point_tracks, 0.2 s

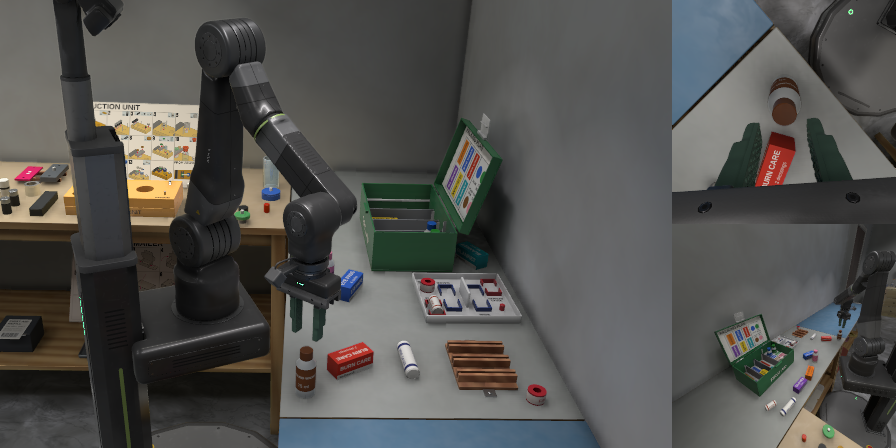R -53 194 1237, -4 91 42, -82 -27 50, 37. Base. Camera 1642, 4 -91 -42
0: (308.2, 270.9, 1.187)
1: (318.8, 333.5, 1.223)
2: (294.1, 322.8, 1.251)
base: (0.000, 0.000, 0.000)

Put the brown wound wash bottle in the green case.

0: (307.9, 279.9, 1.195)
1: (318.5, 341.9, 1.230)
2: (294.0, 331.1, 1.259)
